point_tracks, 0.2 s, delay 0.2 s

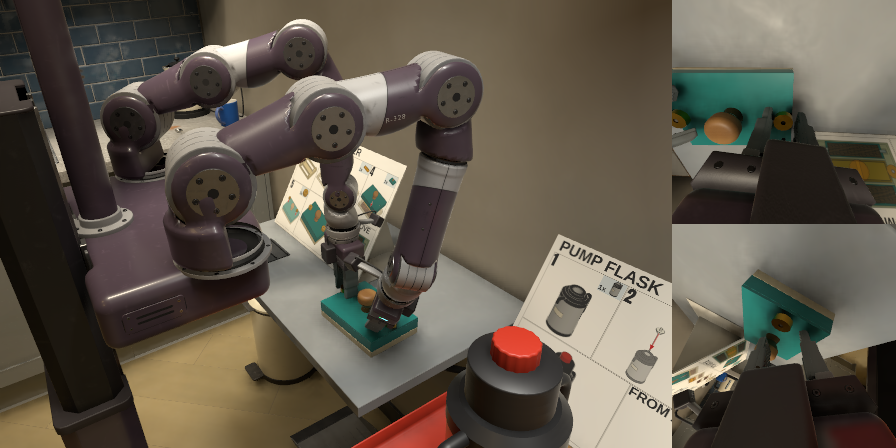R 81 173 977, -17 46 87, -37 79 -49, 44. L 22 135 1086, 6 88 46, -42 -40 81, 33. Base. Camera 673, -5 -89 -46
0: (393.2, 290.9, 0.873)
1: (382.0, 298.2, 0.993)
2: (371.3, 327.1, 0.961)
10: (342.5, 237.1, 1.030)
11: (340.1, 279.7, 1.107)
12: (350.9, 292.1, 1.064)
base: (0.000, 0.000, 0.000)

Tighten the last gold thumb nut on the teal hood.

0: (393.2, 292.1, 0.874)
1: (382.0, 299.1, 0.994)
2: (371.2, 328.4, 0.962)
10: (342.7, 237.3, 1.030)
11: (333.6, 285.3, 1.091)
12: (358.1, 286.8, 1.080)
